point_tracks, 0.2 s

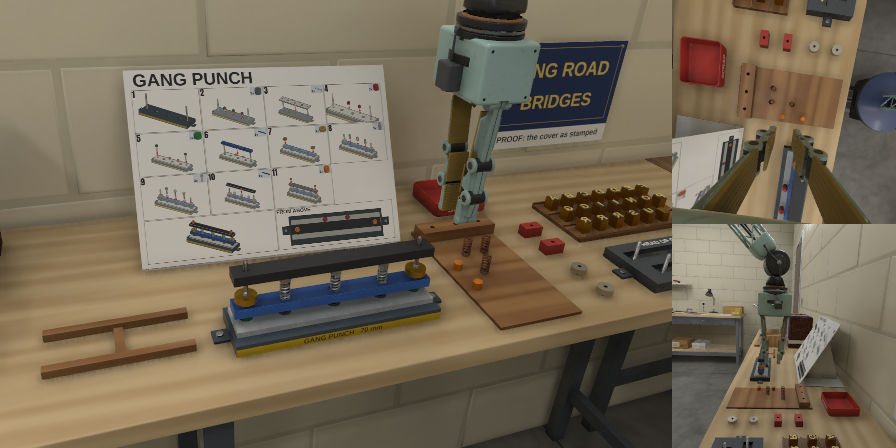R 181 -34 923, -7 88 47, 35 46 -81, 32. Camera 533, 6 -88 -48
0: (472.2, 121.6, 0.867)
1: (449.4, 192.2, 0.945)
2: (467.7, 207.5, 0.902)

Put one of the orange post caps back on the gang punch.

0: (476.7, 147.9, 0.896)
1: (454.8, 214.0, 0.974)
2: (472.7, 230.0, 0.932)
